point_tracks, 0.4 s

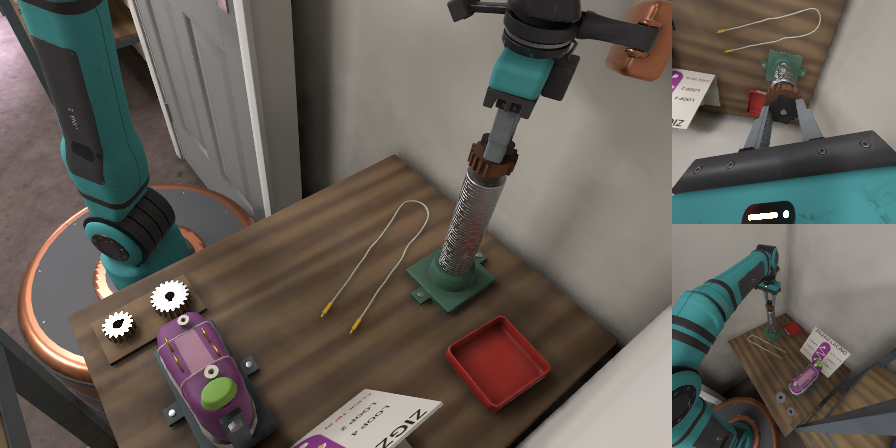R 194 -98 545, -1 66 75, 49 -65 57, 34. Camera 1373, 2 -65 -76
0: (533.3, 43.0, 0.455)
1: (492.7, 152.6, 0.530)
2: (505.9, 127.5, 0.560)

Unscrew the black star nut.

0: (530.7, 43.5, 0.455)
1: (491.1, 150.2, 0.533)
2: (501.8, 129.4, 0.559)
